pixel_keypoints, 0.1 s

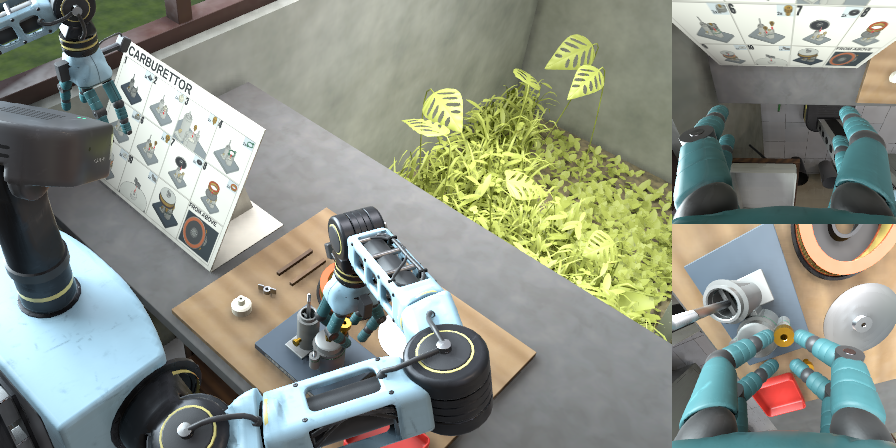R 22 172 1199, -4 72 69, 91 -27 33, 18, tips 19 -17 131, 19 17 131, -19 14 130, -19 -14 130. L -426 -192 1306, -4 72 69, 73 49 -48, 112, tips 19 66 131, 19 -66 131, -19 -66 131, -19 66 131. Base. Camera 1054, 4 -72 -69

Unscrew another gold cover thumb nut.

R521578504514658504521645504t500512495i500482492m500484493r500516493 L248248500282361500240314500 B500500500
